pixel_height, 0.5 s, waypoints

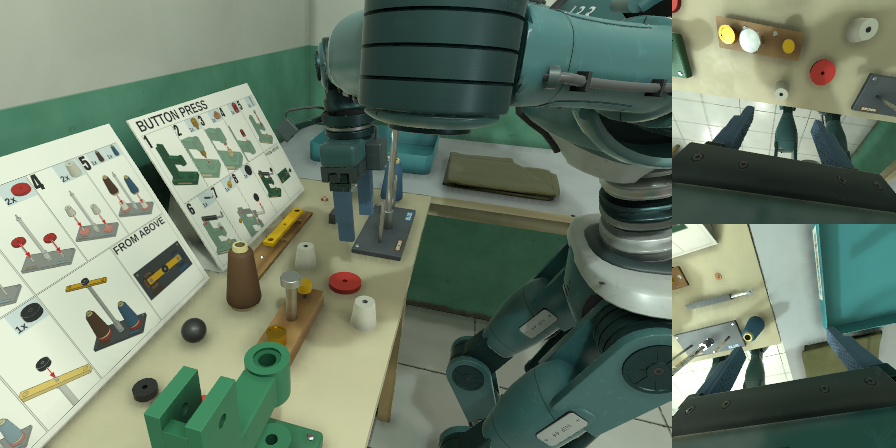R 154 193 1132, 0 100 0, 29 0 96, 110. L 38 270 553, 12 99 -4, 35 -1 94, 78. Base. Camera 445, 1 45 89, 100 -3 0

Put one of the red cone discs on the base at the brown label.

R394091252 L265290139498434490500 B500500500
